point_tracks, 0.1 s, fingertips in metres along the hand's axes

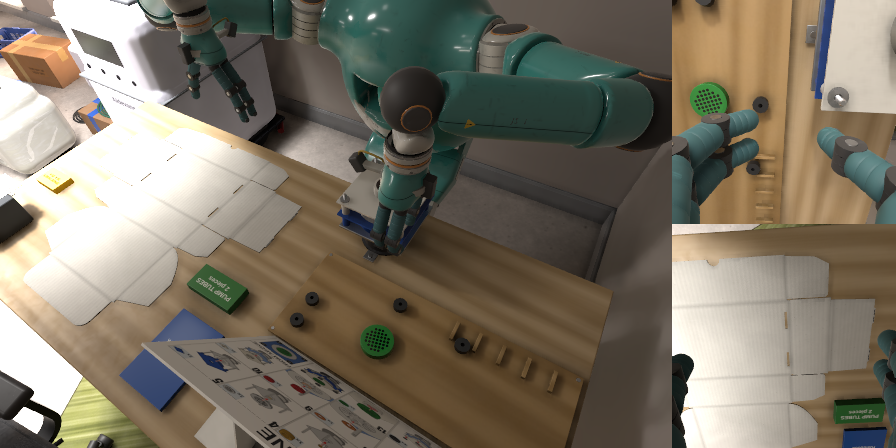R -232 -245 812, 7 64 76, 83 39 -40, 126, tips 0 -75 146, 12 74 147, -12 74 147. L 100 12 632, 7 64 77, 55 -66 50, 41, tips 0 33 146, 12 -26 146, -12 -26 147. Base. Camera 1406, -7 -64 -77
0: (200.1, 41.8, 0.720)
1: (194.4, 91.3, 0.841)
2: (246.3, 110.9, 0.782)
3 thumb: (0.000, -0.075, 0.146)
4 index: (0.012, 0.074, 0.147)
5 middle: (-0.012, 0.074, 0.147)
10: (404.4, 174.5, 0.539)
11: (408.5, 217.6, 0.647)
12: (389.8, 244.1, 0.616)
13 thumb: (0.000, 0.033, 0.146)
14 index: (0.012, -0.026, 0.146)
15 middle: (-0.012, -0.026, 0.147)
base: (0.000, 0.000, 0.000)

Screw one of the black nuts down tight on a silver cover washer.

0: (200.1, 41.9, 0.720)
1: (194.3, 91.4, 0.841)
2: (246.3, 110.9, 0.782)
10: (406.4, 198.0, 0.547)
11: (409.3, 238.1, 0.653)
12: (392.6, 262.8, 0.625)
13 thumb: (0.000, 0.028, 0.145)
14 index: (0.012, -0.024, 0.146)
15 middle: (-0.012, -0.024, 0.146)
